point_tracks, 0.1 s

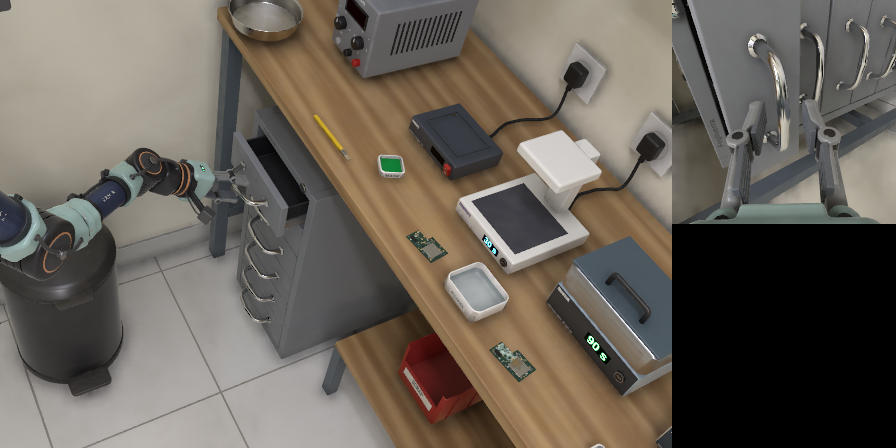R -208 -73 1561, 66 9 75, -58 69 43, 34. Camera 1199, 16 -64 -75
0: (187.9, 179.8, 1.471)
1: (241.5, 178.2, 1.549)
2: (227.6, 196.8, 1.573)

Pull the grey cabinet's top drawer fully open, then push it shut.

0: (190.4, 180.1, 1.475)
1: (243.7, 178.5, 1.554)
2: (229.7, 197.1, 1.577)
